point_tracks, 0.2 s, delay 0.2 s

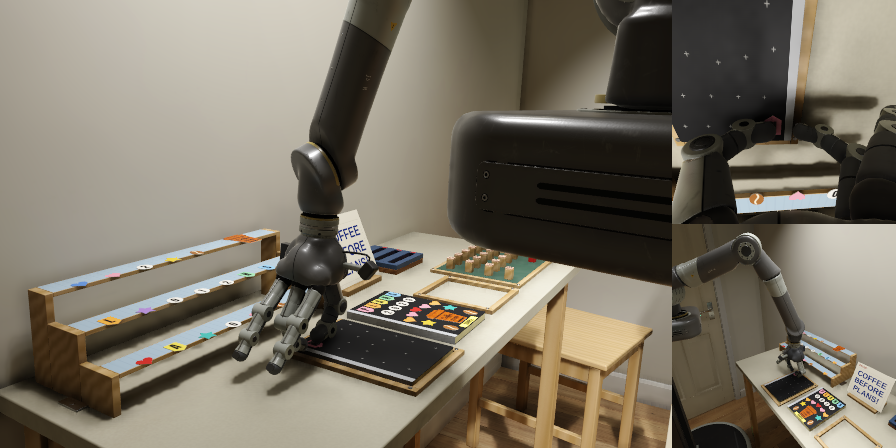R -42 188 955, -9 98 15, -55 8 -83, 20, tips 0 -22 156, 30 123 159, 0 21 160, -30 124 157. Base. Camera 399, 2 -98 -21
0: (314.2, 268.8, 0.936)
1: (315.2, 340.8, 0.971)
2: (300.1, 347.1, 0.938)
3: (0.000, -0.022, 0.156)
4: (0.030, 0.123, 0.159)
5: (0.000, 0.021, 0.160)
6: (-0.030, 0.124, 0.157)
base: (0.000, 0.000, 0.000)

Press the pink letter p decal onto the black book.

0: (312.6, 260.0, 0.930)
1: (313.7, 332.6, 0.966)
2: (297.6, 338.9, 0.931)
3: (0.000, -0.024, 0.159)
4: (0.030, 0.124, 0.158)
